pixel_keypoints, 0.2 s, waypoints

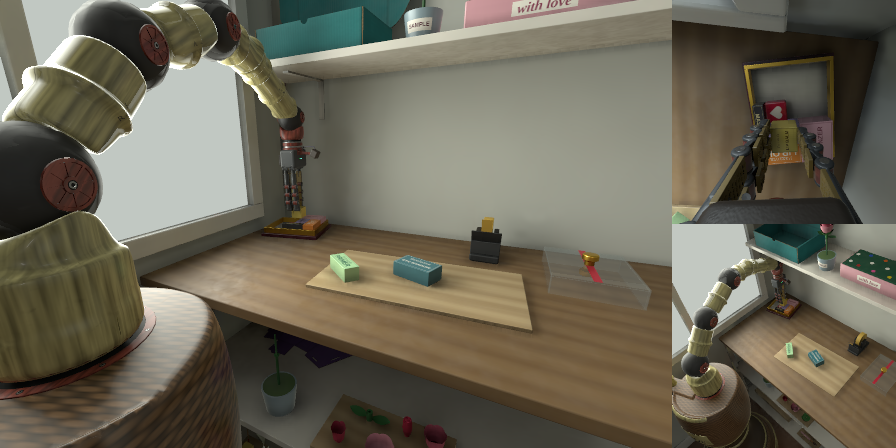R -134 -70 1089, 3 96 26, 34 -26 90, 36. Base. Camera 330, -2 -96 -27

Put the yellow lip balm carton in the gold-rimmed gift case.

R454416526453469531459466522 B500500500
